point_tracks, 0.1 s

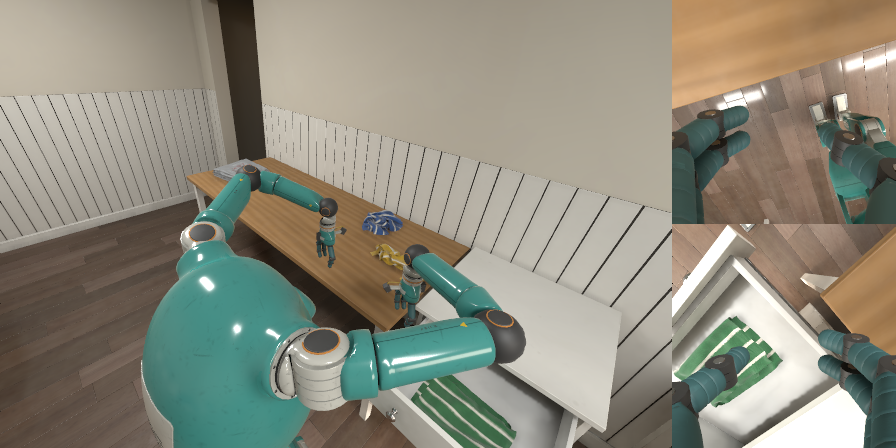R 221 293 911, -4 86 52, -8 -52 85, 56, tips 0 -37 145, 12 36 147, -12 36 147. L -40 141 1133, -5 85 52, 42 49 -76, 56, tips 0 37 145, 12 -36 147, -12 -36 147. Base. Camera 1666, 5 -85 -52
0: (409.3, 285.8, 0.849)
1: (406.3, 322.6, 0.878)
2: (399.7, 304.1, 0.943)
3: (0.000, -0.037, 0.145)
4: (0.012, 0.036, 0.147)
5: (-0.012, 0.036, 0.147)
10: (326.1, 233.0, 1.071)
11: (328.9, 263.4, 1.104)
12: (321.5, 252.4, 1.162)
13: (0.000, 0.037, 0.145)
14: (0.012, -0.036, 0.147)
15: (-0.012, -0.036, 0.147)
base: (0.000, 0.000, 0.000)

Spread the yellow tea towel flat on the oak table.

0: (409.3, 285.9, 0.848)
1: (406.3, 322.7, 0.878)
2: (399.7, 304.2, 0.942)
3: (0.000, -0.037, 0.146)
5: (-0.012, 0.037, 0.147)
10: (326.1, 233.1, 1.069)
11: (328.9, 263.5, 1.103)
12: (321.5, 252.4, 1.161)
base: (0.000, 0.022, 0.000)
